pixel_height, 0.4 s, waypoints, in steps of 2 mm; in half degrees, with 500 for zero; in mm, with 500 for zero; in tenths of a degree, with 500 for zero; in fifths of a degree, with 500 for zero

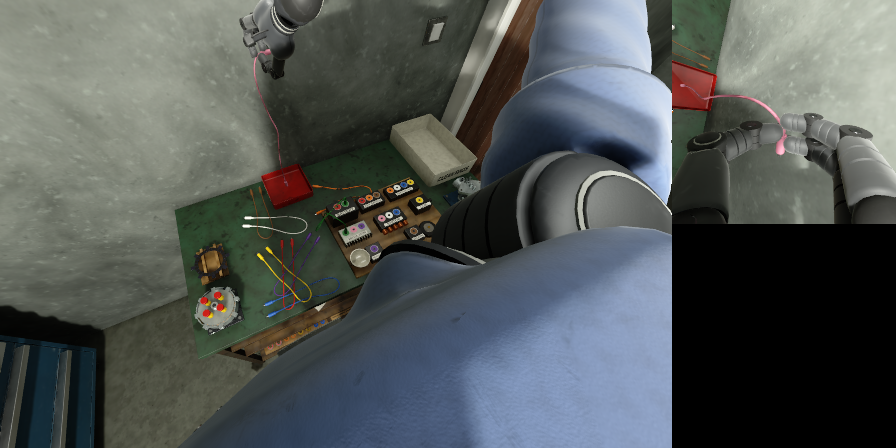R -204 342 736, -54 63 56, -41 -78 47, 0, tips 0 -13 160, 15 5 160, -15 10 161. Base. Head -39 58. Camera 1743, 0 85 52, 100 0 0

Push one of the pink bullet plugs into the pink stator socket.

R299049695486523530500t500507495i500497498m500493497 B500500499 E501500
